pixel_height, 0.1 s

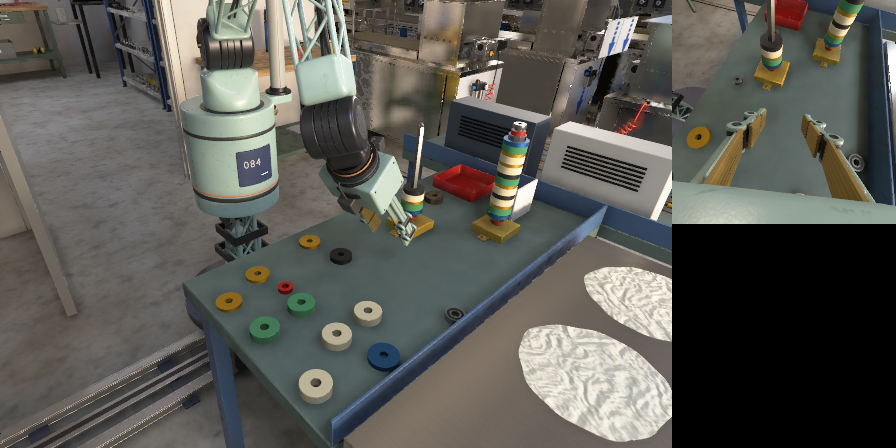R 124 498 804, 36 81 46, 78 1 -63, 71. Camera 609, 1 52 85, 100 -2 0

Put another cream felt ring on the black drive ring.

R382247095499500500500
